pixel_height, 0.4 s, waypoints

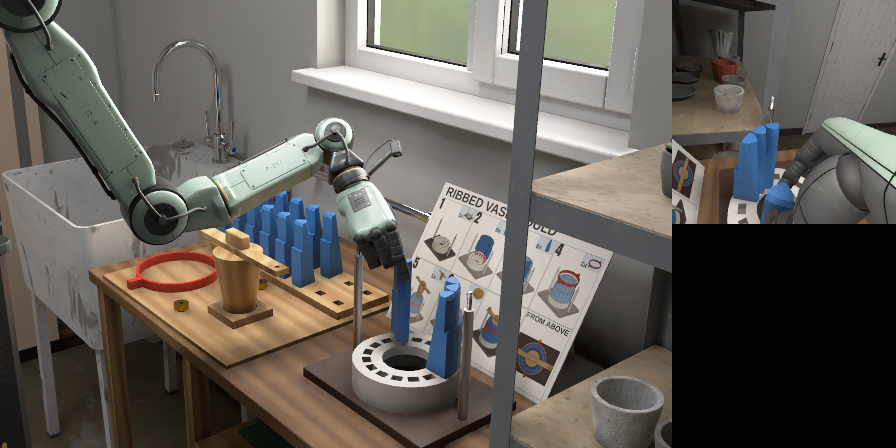R 118 610 1397, 42 90 -3, 4 -6 -100, 10, tips 20 36 148, 21 75 150, 8 54 75, -13 52 67. Camera 814, 0 35 94, 100 0 0

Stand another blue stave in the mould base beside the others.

R401272197500501500502t500499500i500501500m500500500r500500500
